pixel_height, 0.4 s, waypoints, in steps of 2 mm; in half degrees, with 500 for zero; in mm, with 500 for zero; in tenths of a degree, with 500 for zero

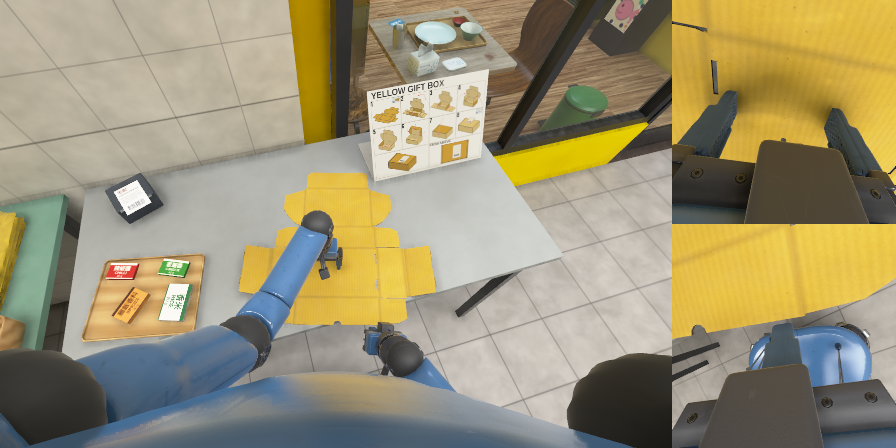R 100 902 193, -18 89 42, 98 21 -1, 0. L -45 888 391, 0 100 -1, 100 0 -1, 94. Base. Camera 1683, 0 86 51, 100 0 0

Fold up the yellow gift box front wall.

R372323400509502500501 L320264391501500500500 B500500500
